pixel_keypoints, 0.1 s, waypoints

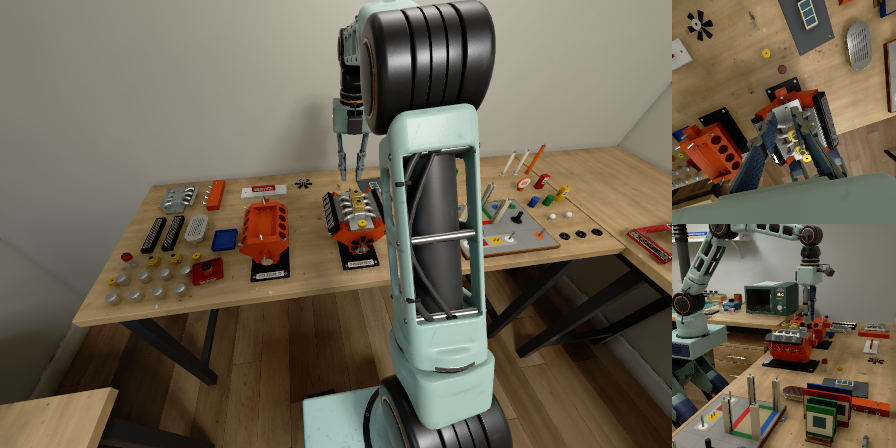R 41 -141 692, 0 72 69, 100 -2 2, 27. Base. Camera 1392, 0 -70 -71

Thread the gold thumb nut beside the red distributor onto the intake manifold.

R511361597502420584517418590 B500499500
